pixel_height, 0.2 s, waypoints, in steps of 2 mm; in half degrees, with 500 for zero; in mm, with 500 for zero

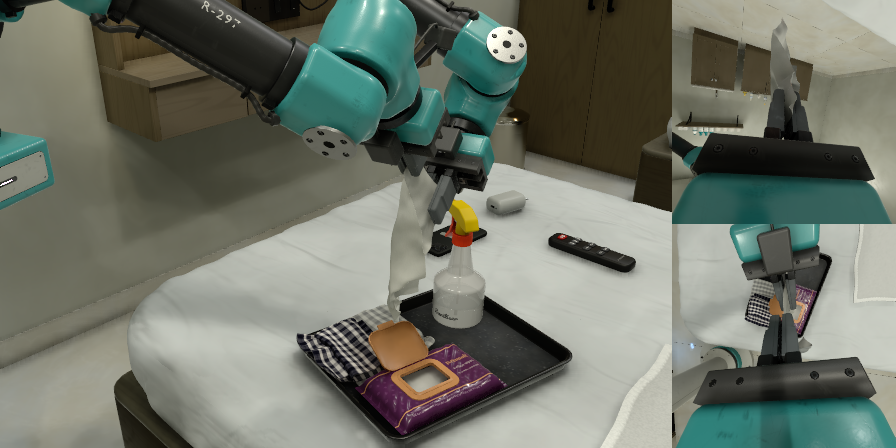R 84 289 768, 31 79 53, 86 0 -51, 2. L 113 374 811, -40 62 -67, 86 1 -51, 5. Camera 1170, -1 44 90, 100 2 0

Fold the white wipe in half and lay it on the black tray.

R412156440500500500501 L430207398500500500503
